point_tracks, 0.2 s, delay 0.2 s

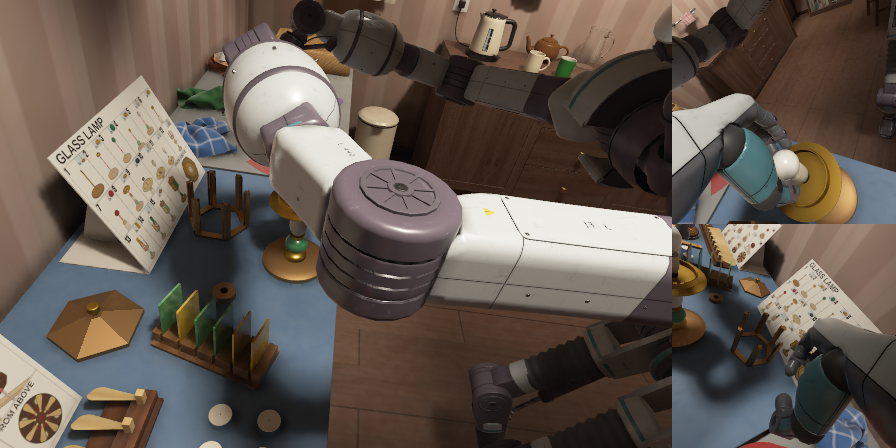R -167 -282 1160, -10 80 59, -74 33 -58, 16, tips 24 33 134, 25 83 136, 9 54 93. L -65 -111 902, -16 81 57, -70 32 -64, 45, tips 22 -25 153, 34 -91 155, 9 -91 155. Base. Camera 1481, 14 -78 -61
0: (271.3, 67.5, 1.089)
1: (276.1, 113.0, 1.170)
2: (264.8, 115.6, 1.149)
3: (0.024, 0.033, 0.134)
4: (0.025, 0.083, 0.136)
5: (0.009, 0.054, 0.093)
10: (310.2, 111.4, 0.834)
11: (290.3, 171.8, 0.881)
12: (314.6, 164.1, 0.923)
13: (0.022, -0.025, 0.153)
14: (0.034, -0.091, 0.155)
15: (0.009, -0.091, 0.155)
base: (0.000, 0.000, 0.000)

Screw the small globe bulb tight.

0: (271.4, 67.5, 1.089)
1: (276.3, 112.9, 1.170)
2: (264.9, 115.5, 1.149)
3: (0.024, 0.033, 0.133)
10: (308.6, 110.4, 0.831)
11: (301.0, 175.0, 0.874)
12: (304.6, 159.4, 0.927)
13: (0.022, -0.024, 0.153)
14: (0.033, -0.091, 0.155)
